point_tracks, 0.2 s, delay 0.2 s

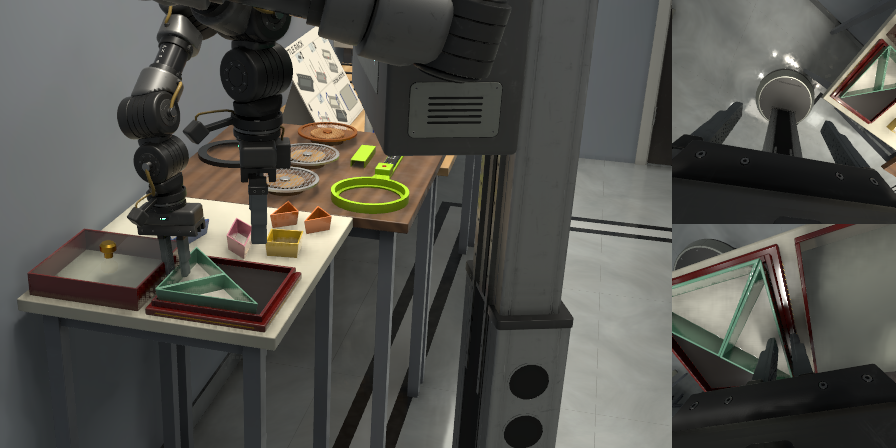R -285 81 1789, 8 93 37, -96 -2 27, 18. L -110 -9 1388, -2 92 39, -10 -39 91, 110. Camera 821, 2 -92 -39
0: (167.5, 205.6, 1.746)
1: (186.6, 268.1, 1.784)
2: (167.0, 267.4, 1.794)
10: (256.0, 134.7, 1.341)
11: (255.2, 199.5, 1.448)
12: (258.2, 235.4, 1.329)

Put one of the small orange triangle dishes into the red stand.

0: (167.2, 194.7, 1.738)
1: (186.4, 257.8, 1.777)
2: (166.7, 257.1, 1.787)
10: (256.0, 134.6, 1.341)
11: (255.2, 199.5, 1.448)
12: (258.1, 235.3, 1.329)
